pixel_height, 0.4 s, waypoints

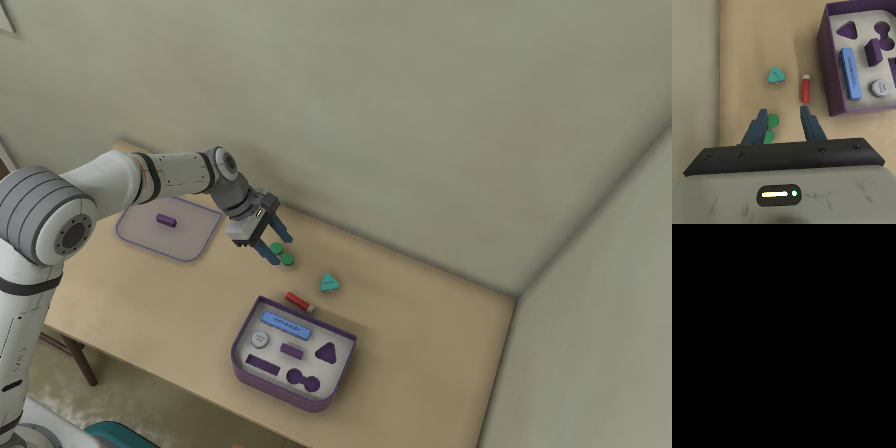R -22 1037 567, 55 80 -24, -40 0 -92, 46. Base. Camera 1140, 8 85 52, 100 -9 0

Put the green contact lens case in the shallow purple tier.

R278247045499500497500
